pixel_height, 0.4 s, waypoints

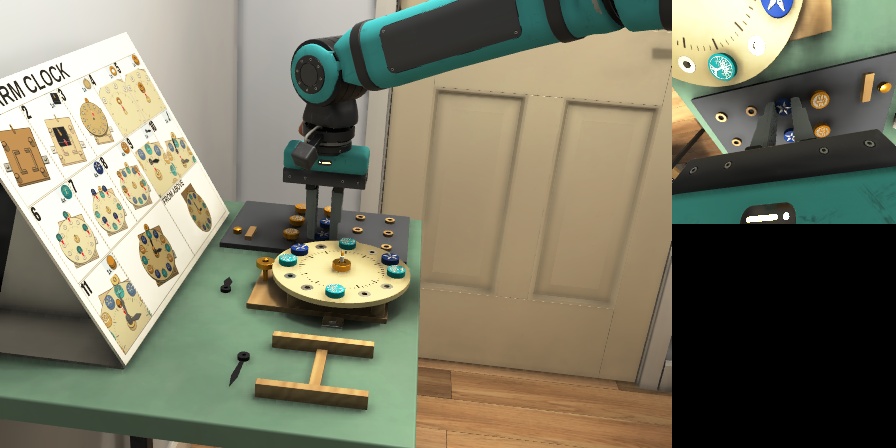R 7 411 952, 0 100 0, -99 0 12, 20. Camera 439, 2 39 92, 100 -6 0

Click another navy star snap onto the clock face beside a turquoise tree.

R332215062500500500481
